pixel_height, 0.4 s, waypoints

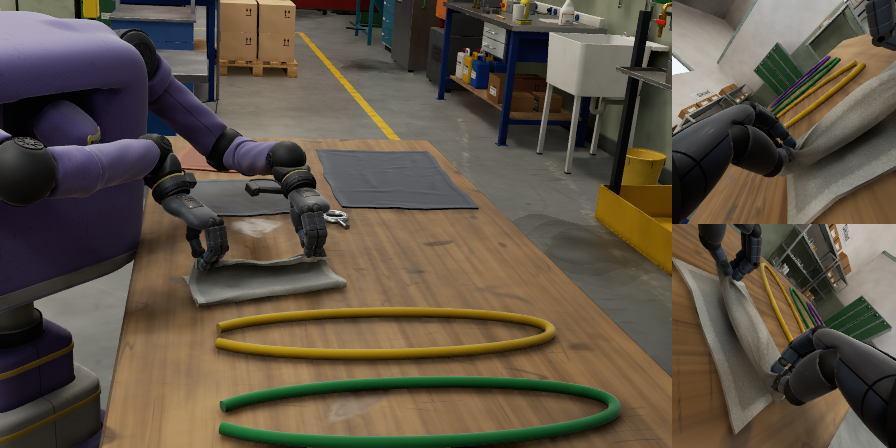R -189 541 1308, 7 98 -18, 81 -16 -57, 0, tips 18 32 104, 26 47 106, 7 47 106. L -15 540 1387, 18 91 -37, -39 42 82, 0, tips 19 -38 103, 26 -50 107, 7 -50 107. Camera 592, 2 33 94, 100 -6 0

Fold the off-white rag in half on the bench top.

R200270026498499499500t503526488i500479487m500488494 L305257028495500497500t502478488i500521488m500512494
